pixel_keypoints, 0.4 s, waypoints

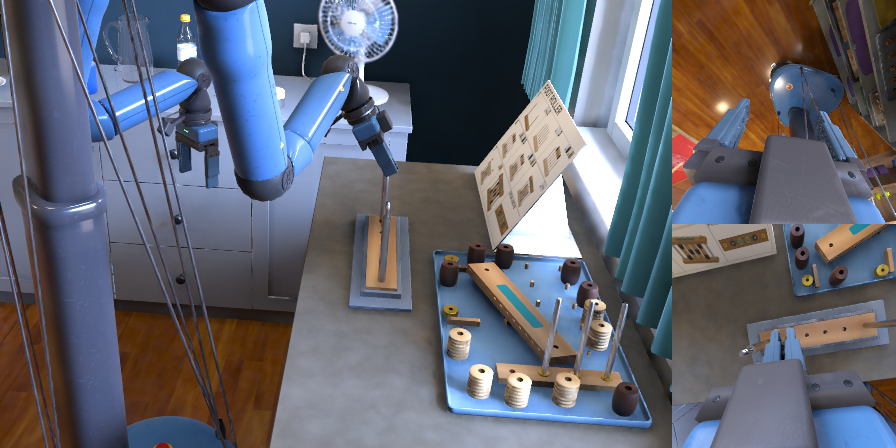R 111 -117 1615, 46 80 38, -7 46 -89, 9. L -305 -111 1726, -4 88 47, 68 37 -64, 94. Base. Camera 832, 4 -88 -47

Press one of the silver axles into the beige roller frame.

R525352504551422502551428507 L360348500 B500500500
